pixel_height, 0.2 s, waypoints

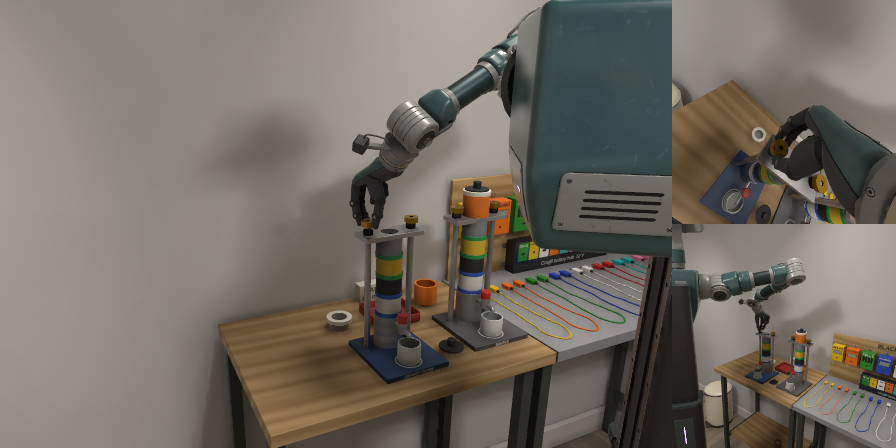R 63 293 997, -1 100 -1, -56 1 83, 20, tips 14 27 124, 24 62 126, 6 60 125, -10 43 56, -22 42 51. Base. Camera 595, 0 29 96, 100 1 0

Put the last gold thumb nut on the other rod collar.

R368220300500561499486t505527490i497483494m500490496r500499500l500500500 B500500500
